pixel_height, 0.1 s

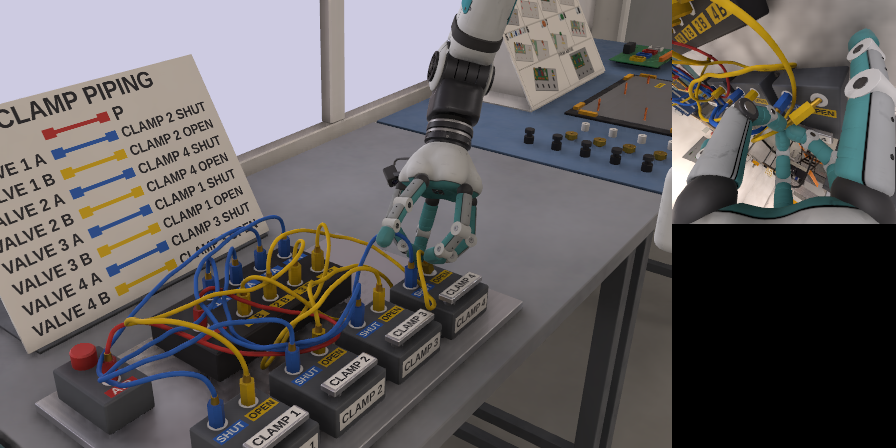R 106 470 832, -21 79 -58, 94 0 -34, 2, tips 0 -8 134, 98 -32 140, 6 8 132, -6 6 133, -99 -32 140. Base. Camera 558, 0 45 89, 100 1 0

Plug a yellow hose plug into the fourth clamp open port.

R424259087500500500498t500506496i500500500m497497497r504497497l500500500
